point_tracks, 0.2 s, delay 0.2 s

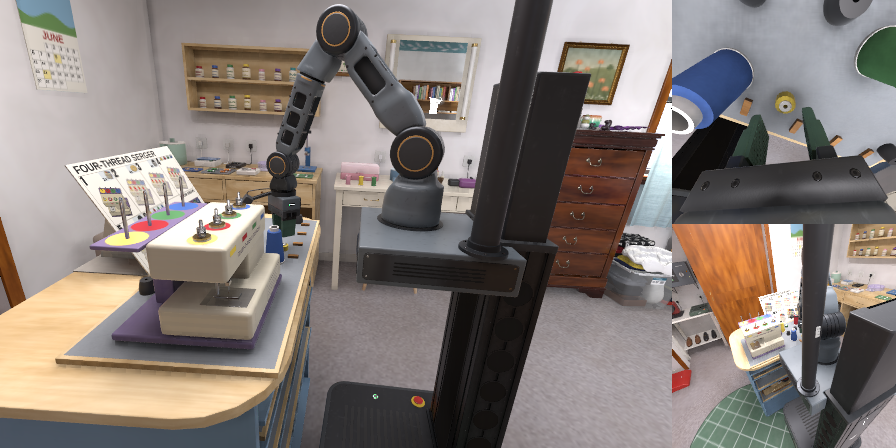R -151 15 930, -5 94 33, -58 -29 76, 44. Base. Camera 406, 5 -94 -33
0: (282.5, 187.5, 0.891)
1: (287.9, 231.7, 0.906)
2: (277.8, 225.0, 0.954)
base: (0.000, 0.000, 0.000)

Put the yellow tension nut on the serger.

0: (281.8, 199.9, 0.903)
1: (287.3, 243.4, 0.918)
2: (277.3, 236.2, 0.966)
